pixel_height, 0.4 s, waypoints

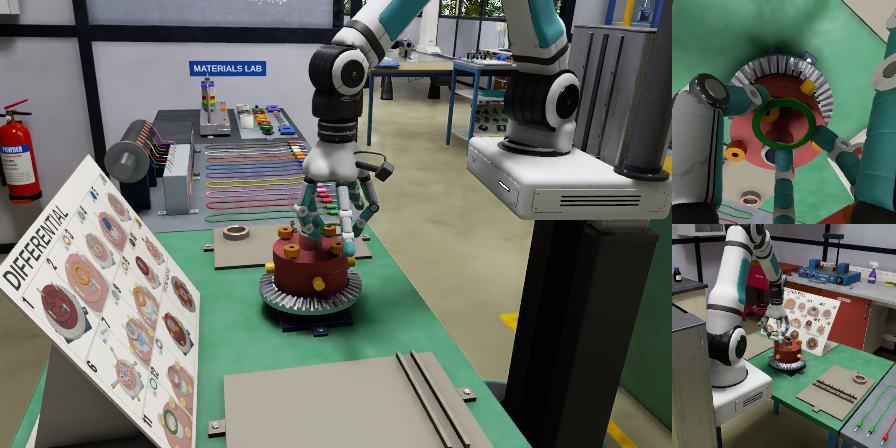R 6 341 832, 0 100 0, -99 0 12, 53, tips 0 -34 146, 108 -35 133, 20 28 146, -20 28 147, -103 -34 137. Base. Camera 513, 1 37 93, 100 -2 0

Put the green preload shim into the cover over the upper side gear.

R311221162500514501485t500502499i500500500m499498499r501499499l496499496 B500500500
